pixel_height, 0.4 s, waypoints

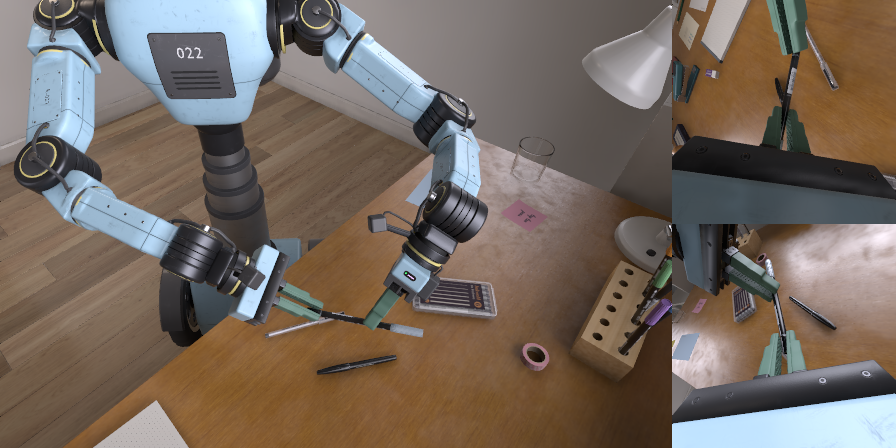R -32 574 386, 83 55 -8, -28 28 -92, 9. L 65 569 367, -53 76 -37, 27 56 78, 9. Camera 653, 1 70 71, 100 -1 0

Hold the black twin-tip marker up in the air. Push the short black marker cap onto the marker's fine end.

R307306079500501499491 L368317083501501502491
